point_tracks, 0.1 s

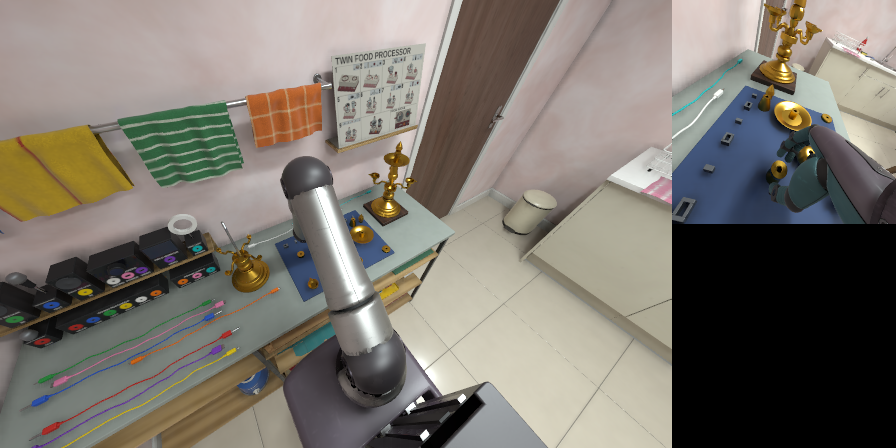R -29 79 986, -10 46 88, 94 -26 24, 37, tips 15 21 124, 24 73 126, 6 73 125, -10 40 66, -21 39 60. Base. Camera 1655, 0 -68 -74
0: (330.5, 228.9, 0.881)
1: (322.2, 242.7, 0.979)
2: (334.4, 239.1, 0.993)
3: (0.015, 0.021, 0.124)
4: (0.024, 0.073, 0.126)
5: (0.006, 0.073, 0.125)
6: (-0.010, 0.040, 0.066)
7: (-0.021, 0.039, 0.060)
base: (0.000, 0.000, 0.000)

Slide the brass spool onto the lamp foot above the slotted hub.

0: (330.5, 229.8, 0.885)
1: (322.3, 243.5, 0.984)
2: (334.4, 239.9, 0.997)
7: (-0.021, 0.039, 0.059)
